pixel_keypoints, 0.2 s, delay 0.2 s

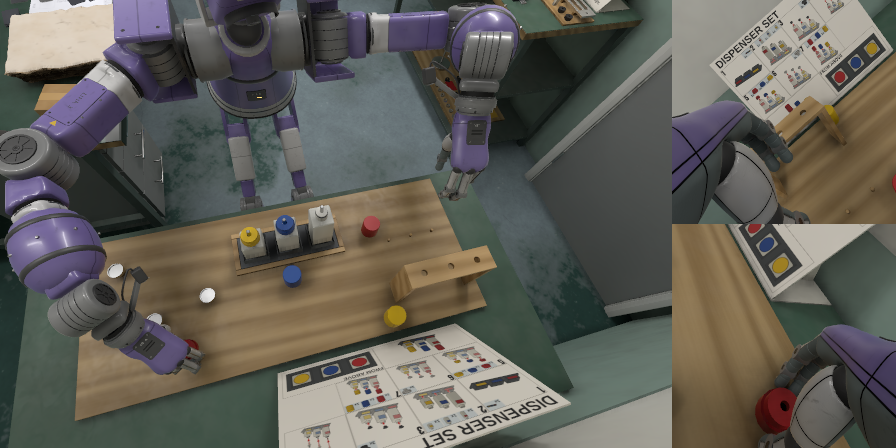R -315 260 668, -7 42 90, 82 55 -19, 46, tips 15 16 124, 24 77 125, 6 77 125, -10 40 66. L 216 -90 641, -7 43 90, -7 -90 42, 50, tips 15 -14 124, 24 -79 125, 6 -79 125, -10 -40 66. Base. Camera 766, 7 -42 -90

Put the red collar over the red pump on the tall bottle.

R325677503341673501359696505t500506500i500492500m500492500r500500500 L633372500602408502610456498t501500500r500500500 B500500500
